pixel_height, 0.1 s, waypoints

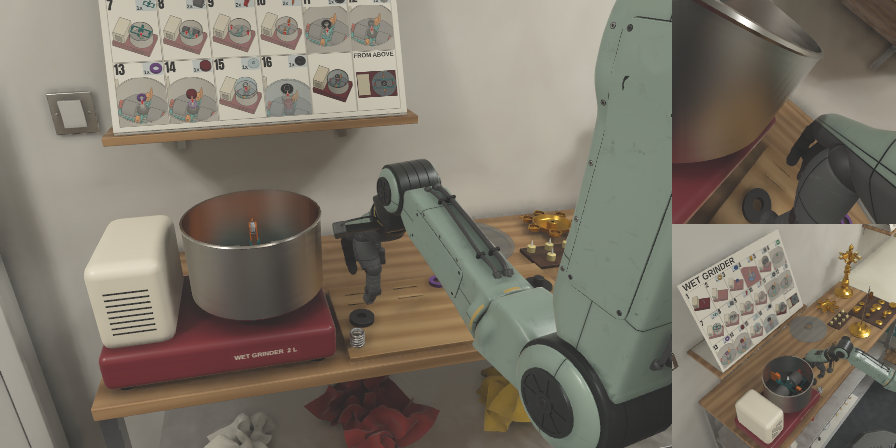R 32 476 758, -3 100 2, -31 -3 95, 40, tips 20 13 145, 21 92 134, 8 53 90, -13 48 79. Base. Camera 562, -1 43 90, 100 3 0

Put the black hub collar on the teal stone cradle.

R363295059500500500489t502510487i501497496m500500500r500500500 B500500500
